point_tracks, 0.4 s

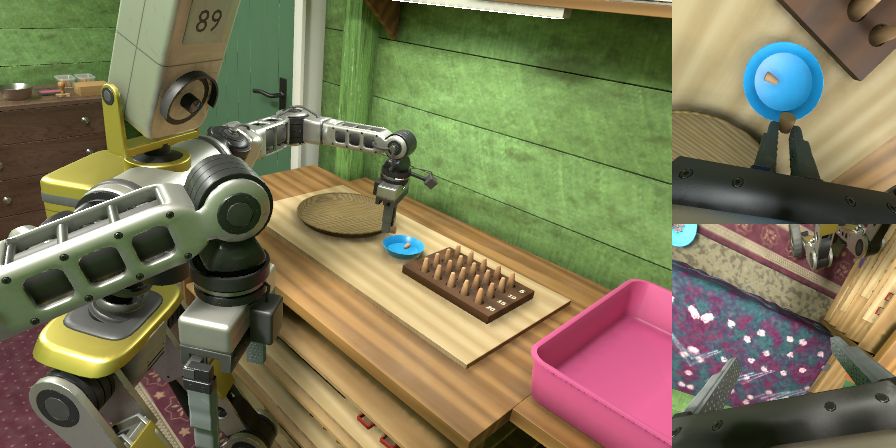R -102 166 523, -6 90 43, 23 -41 88, 110. L 128 4 1291, -10 89 44, -41 37 -83, 14. Base. Camera 636, 6 -90 -43
0: (230.0, 287.4, 0.471)
1: (203.7, 439.2, 0.465)
2: (256.8, 348.5, 0.580)
10: (393.7, 179.5, 1.238)
11: (384.4, 227.3, 1.277)
12: (389.0, 222.1, 1.305)
base: (0.000, 0.000, 0.000)

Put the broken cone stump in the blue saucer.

0: (229.8, 287.5, 0.471)
1: (203.5, 439.3, 0.465)
2: (256.7, 348.5, 0.580)
10: (403.7, 188.4, 1.229)
11: (394.9, 236.0, 1.270)
12: (398.0, 230.9, 1.296)
